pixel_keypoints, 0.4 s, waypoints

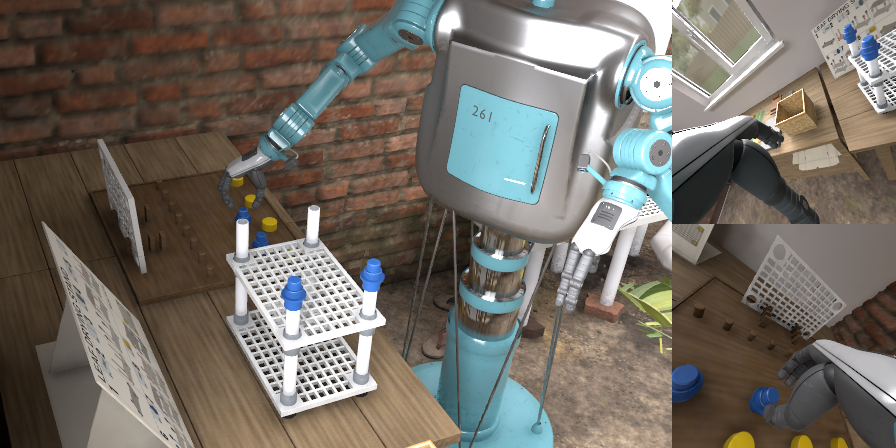R -209 -48 1862, -7 84 53, -100 -6 -5, 40, tips 15 20 124, 22 74 125, 4 74 125. L 377 91 1280, -7 85 53, 58 -40 71, 96, tips 15 12 123, 21 -106 124, 4 -106 125. Base. Camera 1037, 7 -85 -53

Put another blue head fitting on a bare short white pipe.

R408407505417478505397477505t500506500i499492500m500490500 L759488500 B500500500
